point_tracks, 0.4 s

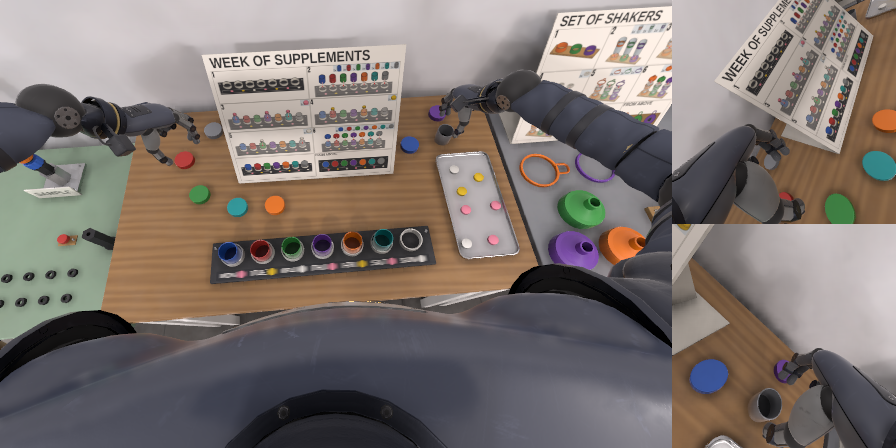R 306 -271 750, 0 36 93, -22 -91 35, 58, tips 15 10 125, 24 83 125, 7 83 125, -10 40 66, -21 39 59. L -345 -167 625, 0 36 93, -57 77 -30, 58, tips 15 -10 124, 24 -83 126, 6 -83 125, -10 -40 66, -21 -39 60. Base. Head -6 69. Camera 675, 0 -36 -93
0: (470.1, 84.0, 0.638)
1: (455.4, 132.8, 0.736)
2: (444.5, 109.9, 0.764)
3: (0.015, 0.010, 0.125)
4: (0.024, 0.083, 0.125)
5: (0.007, 0.083, 0.125)
6: (-0.010, 0.040, 0.066)
7: (-0.021, 0.039, 0.059)
10: (145.3, 107.2, 0.513)
11: (166.2, 159.9, 0.613)
12: (192.0, 135.7, 0.637)
13: (0.015, -0.010, 0.124)
14: (0.024, -0.083, 0.126)
15: (0.006, -0.083, 0.125)
16: (-0.010, -0.040, 0.066)
17: (-0.021, -0.039, 0.060)
base: (0.000, 0.000, 0.000)
head: (-0.099, 1.200)

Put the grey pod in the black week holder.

0: (463.7, 95.7, 0.670)
1: (449.6, 139.1, 0.770)
2: (441.0, 120.4, 0.794)
3: (0.015, 0.017, 0.124)
4: (0.024, 0.075, 0.125)
5: (0.007, 0.076, 0.125)
10: (145.5, 107.3, 0.513)
11: (166.4, 160.0, 0.613)
12: (192.1, 135.8, 0.637)
17: (-0.021, -0.040, 0.059)
head: (-0.098, 1.199)
